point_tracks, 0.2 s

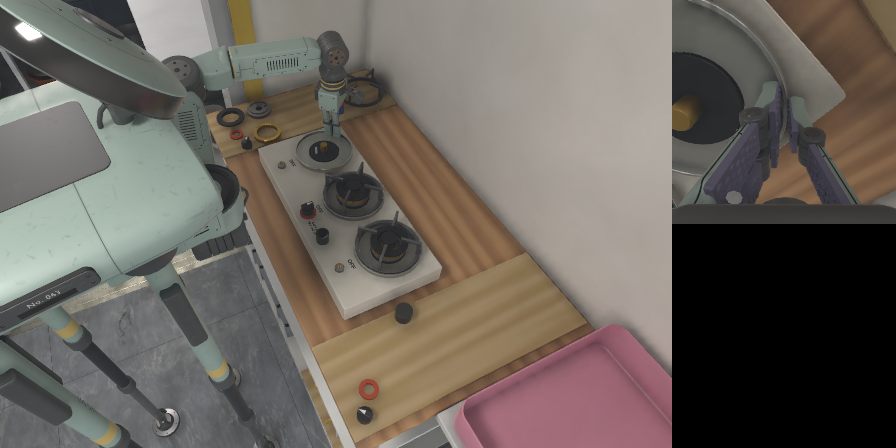R -7 -268 1318, 1 61 79, 34 -75 58, 6. Base. Camera 1763, -1 -61 -79
0: (332.1, 92.6, 1.223)
1: (331.1, 130.9, 1.311)
2: (334.1, 125.2, 1.326)
base: (0.000, 0.000, 0.000)

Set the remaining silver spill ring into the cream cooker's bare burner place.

0: (332.1, 92.4, 1.223)
1: (330.3, 132.2, 1.307)
2: (334.8, 123.7, 1.329)
